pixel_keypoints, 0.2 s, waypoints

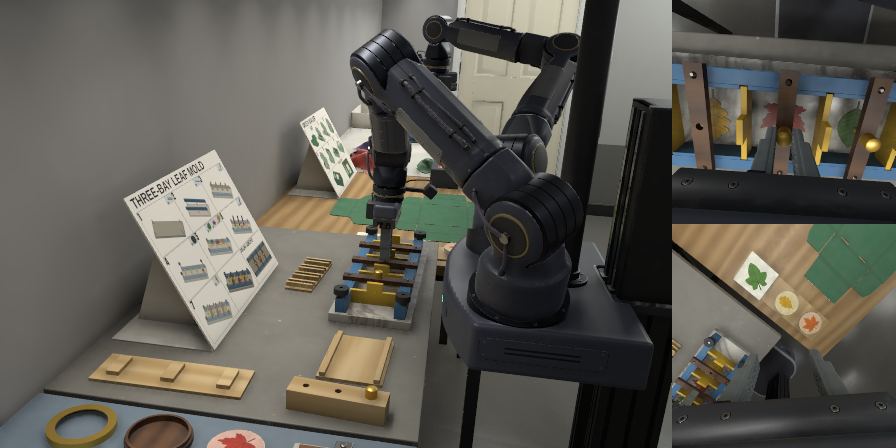R 251 -272 1689, -3 95 31, 82 -15 54, 57. L 108 62 1412, -3 95 31, -21 30 -93, 17. Base. Camera 570, 3 -95 -31

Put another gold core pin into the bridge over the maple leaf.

R598272500 L551464500547545506548541495 B500500500
